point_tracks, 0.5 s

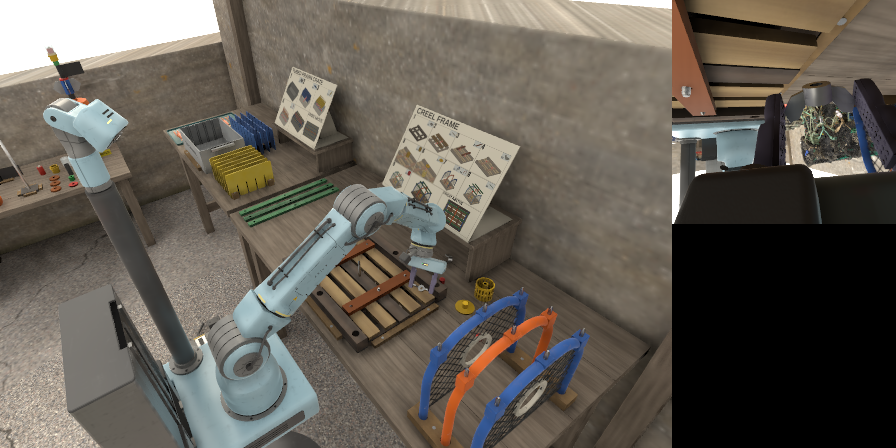R 229 176 1183, -19 97 14, 88 23 -41, 49. Base. Camera 950, -8 -80 -60
0: (421.3, 243.5, 1.166)
1: (401.5, 279.5, 1.197)
2: (423.9, 286.2, 1.169)
base: (0.000, 0.000, 0.000)

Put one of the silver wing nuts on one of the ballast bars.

0: (398.3, 235.9, 1.219)
1: (376.5, 270.5, 1.209)
2: (396.6, 276.4, 1.183)
